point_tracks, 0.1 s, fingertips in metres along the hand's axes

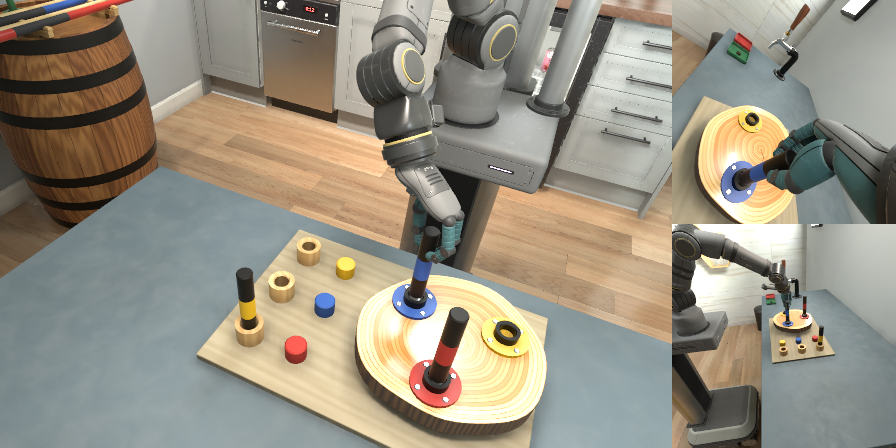R 119 28 606, -6 76 65, 53 58 -62, 15, tips 11 25 104, 19 52 105, 6 52 105. Base. Camera 577, 6 -76 -64
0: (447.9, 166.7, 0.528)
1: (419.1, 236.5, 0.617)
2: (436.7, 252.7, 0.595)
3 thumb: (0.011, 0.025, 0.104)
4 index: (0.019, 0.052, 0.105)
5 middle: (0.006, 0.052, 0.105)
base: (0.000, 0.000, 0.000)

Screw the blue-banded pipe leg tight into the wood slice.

0: (447.5, 166.3, 0.529)
1: (426.6, 238.7, 0.615)
2: (429.1, 249.6, 0.599)
3 thumb: (0.014, 0.039, 0.100)
4 index: (0.019, 0.048, 0.104)
5 middle: (0.005, 0.045, 0.103)
